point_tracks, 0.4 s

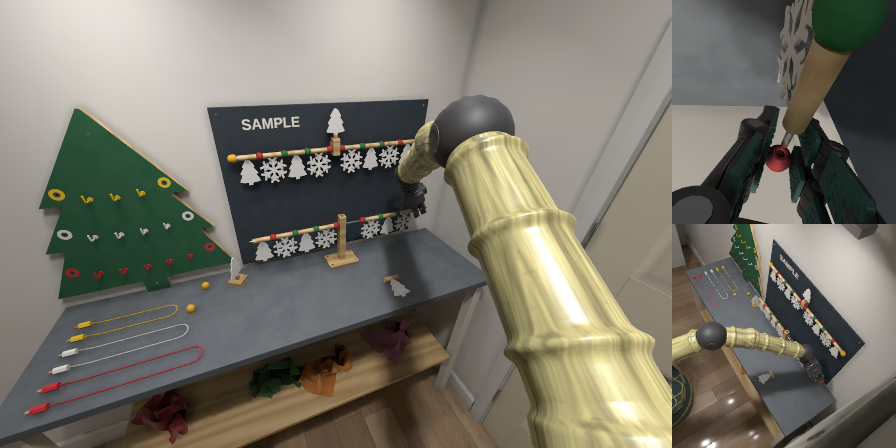R 333 -59 1062, 40 47 79, -32 -73 60, 22. Base. Head -6 30. Camera 652, 0 -86 -50
0: (411.7, 191.9, 0.967)
1: (419.1, 212.1, 1.049)
2: (413.9, 204.9, 1.075)
base: (0.000, 0.000, 0.000)
head: (-0.104, 0.526)

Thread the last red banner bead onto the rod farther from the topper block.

0: (409.4, 192.5, 0.964)
1: (416.9, 212.5, 1.047)
2: (412.0, 205.7, 1.071)
head: (-0.106, 0.526)
